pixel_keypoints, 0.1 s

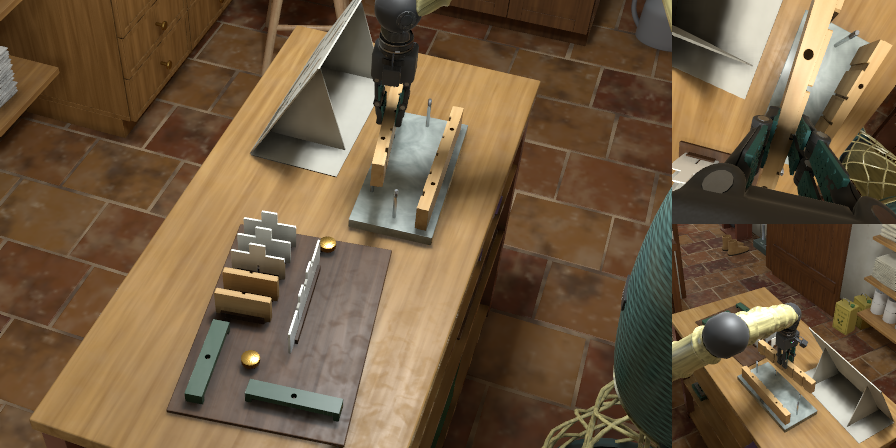R 106 -219 1949, -2 71 70, 98 15 -11, 23. Camera 1415, 2 -70 -72

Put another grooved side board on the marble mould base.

R554268516543339515558344515
